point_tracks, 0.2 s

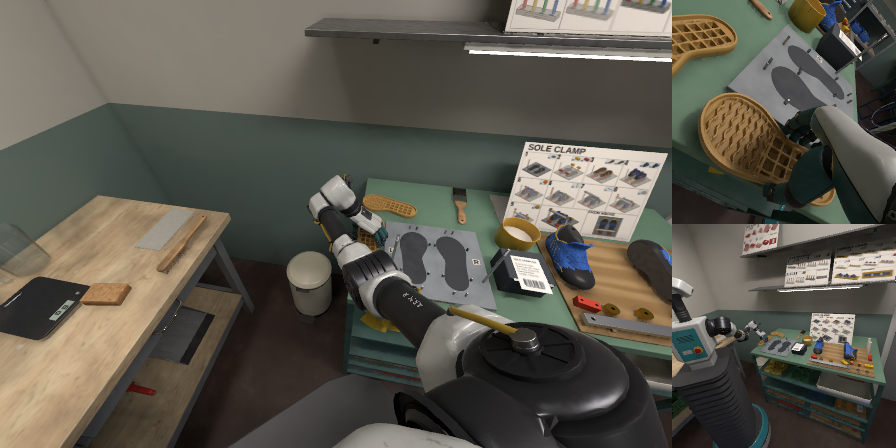R 107 45 849, -1 70 71, 98 14 -12, 66, tips 15 9 125, 21 92 126, 4 88 125, -13 90 122, -27 86 109. Base. Head -30 45. Camera 670, 0 -70 -71
0: (370.2, 210.4, 0.764)
1: (353.9, 234.4, 0.855)
2: (378.8, 238.0, 0.844)
3: (0.015, 0.009, 0.125)
4: (0.021, 0.092, 0.126)
5: (0.004, 0.088, 0.125)
6: (-0.013, 0.090, 0.122)
7: (-0.027, 0.086, 0.109)
base: (0.000, 0.000, 0.000)
head: (-0.524, 0.785)

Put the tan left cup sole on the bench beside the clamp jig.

0: (369.7, 212.3, 0.768)
1: (355.6, 236.2, 0.858)
2: (376.1, 239.1, 0.850)
3: (0.015, 0.039, 0.120)
4: (0.022, 0.077, 0.126)
5: (0.004, 0.077, 0.124)
6: (-0.013, 0.087, 0.122)
head: (-0.522, 0.784)
